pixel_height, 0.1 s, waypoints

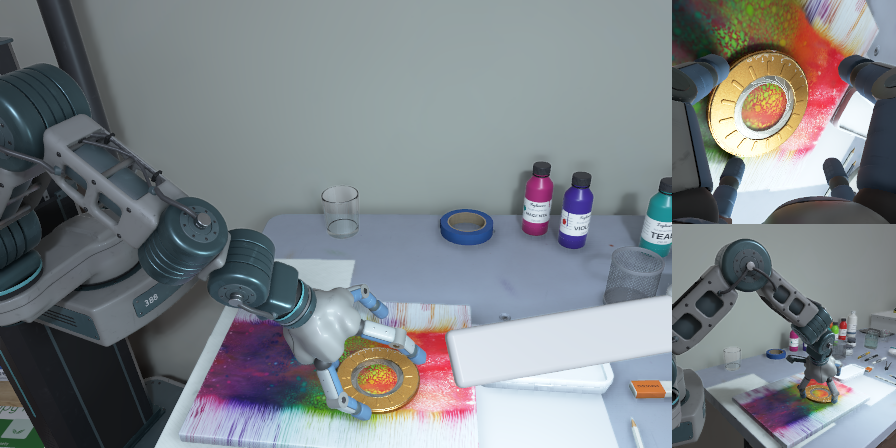R 3 567 574, 54 81 23, 81 -42 -41, 131, tips 0 -75 158, 75 0 158, 0 75 158, -75 0 158. Camera 634, -4 51 86, 100 8 0

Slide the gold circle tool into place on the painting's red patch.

R383353068500500500499t500501499i500500500m500500500r500500500
